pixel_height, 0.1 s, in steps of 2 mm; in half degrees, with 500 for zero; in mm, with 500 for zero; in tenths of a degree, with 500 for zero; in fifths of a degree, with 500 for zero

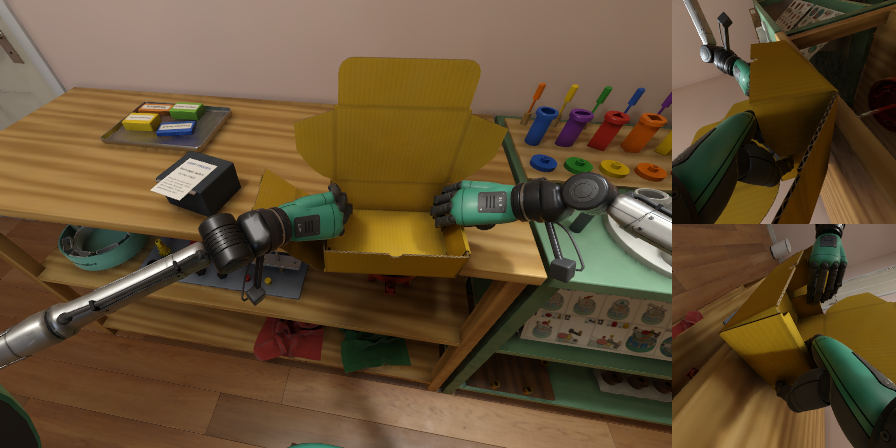R 217 441 398, -5 85 53, -99 -11 8, 4, tips 15 44 121, 20 63 123, 4 63 125, -13 65 121, -27 67 109. L -14 403 406, 17 41 90, -98 6 16, 0, tips 14 -41 123, 22 -53 126, 5 -53 126, -13 -47 121, -27 -49 109. Base. Head 10 43. Camera 1335, -1 74 67, 100 1 0

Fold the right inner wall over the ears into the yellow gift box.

R450224445505501501496t503509496i500499500m500492497r500497499l500499500 L331207466500500500500t503470485i498520490m500509495r500500500l500500500 B500500500 E500499
